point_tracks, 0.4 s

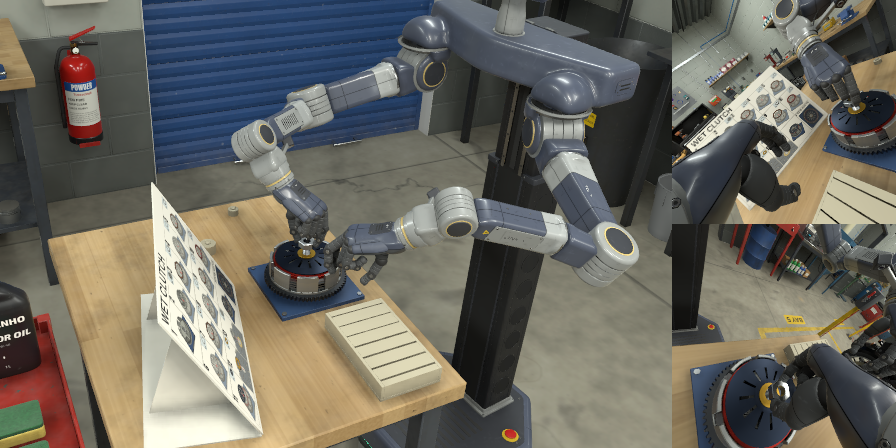R -60 33 1523, -5 85 53, 93 23 -28, 14, tips 15 27 124, 16 66 125, 7 45 62, -10 43 56, -22 42 51. L 25 87 1342, -35 76 54, 92 40 4, 45, tips 15 -17 124, 24 -77 126, 6 -77 125, -10 -40 66, -22 -39 59. Base. Camera 950, 5 -85 -53
0: (308.2, 188.2, 1.460)
1: (298.7, 236.8, 1.528)
2: (313.6, 240.6, 1.518)
3: (0.015, 0.027, 0.124)
4: (0.016, 0.066, 0.125)
5: (0.007, 0.045, 0.062)
6: (-0.010, 0.043, 0.056)
7: (-0.022, 0.042, 0.051)
10: (373.9, 220.3, 1.278)
11: (365.3, 277.7, 1.344)
12: (332.5, 263.6, 1.341)
13: (0.015, -0.017, 0.124)
14: (0.024, -0.077, 0.126)
15: (0.006, -0.077, 0.125)
16: (-0.010, -0.040, 0.066)
17: (-0.022, -0.039, 0.059)
base: (0.000, 0.000, 0.000)

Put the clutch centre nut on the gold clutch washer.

0: (307.7, 191.5, 1.465)
1: (301.2, 240.6, 1.531)
2: (310.2, 242.9, 1.526)
3: (0.018, 0.050, 0.116)
4: (0.019, 0.044, 0.117)
6: (-0.011, 0.043, 0.056)
7: (-0.021, 0.041, 0.051)
10: (373.9, 220.2, 1.278)
11: (365.4, 277.7, 1.344)
12: (332.5, 263.5, 1.341)
13: (0.015, -0.016, 0.124)
17: (-0.021, -0.039, 0.060)
